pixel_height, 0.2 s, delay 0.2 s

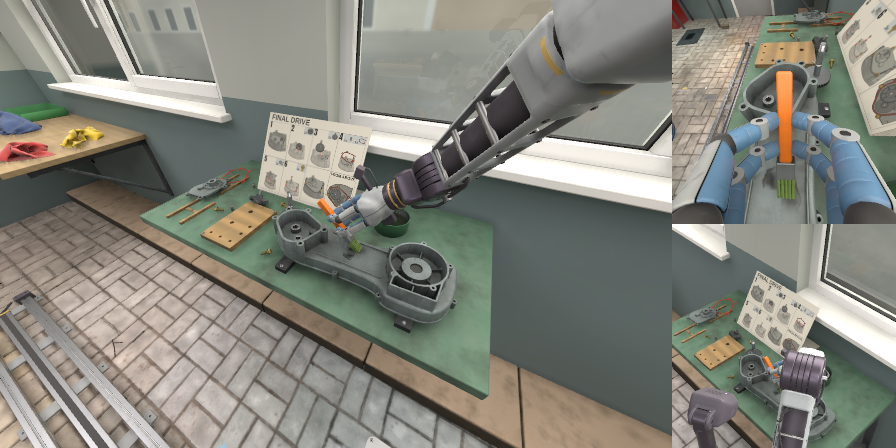R 6 355 447, -71 64 29, 41 5 91, 9, tips 19 -11 146, 18 14 146, -18 14 145, -18 -11 145. Base. Head 29 39. Camera 491, 0 63 78, 100 0 0

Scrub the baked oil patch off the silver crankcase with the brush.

R338219134500500501491t500530481i500457470m500459472r500541471 B500500500
